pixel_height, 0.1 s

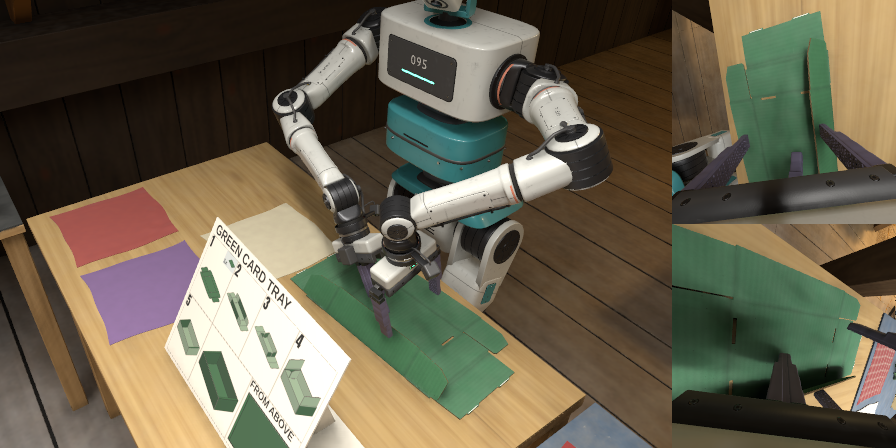R 96 904 924, 33 85 -40, 55 -52 -65, 0. L 149 851 872, 17 97 15, -74 23 -63, 128. Base. Camera 920, 0 59 81, 100 0 0

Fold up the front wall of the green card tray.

R380314000502501501501 L405310074501500499499 B500500500
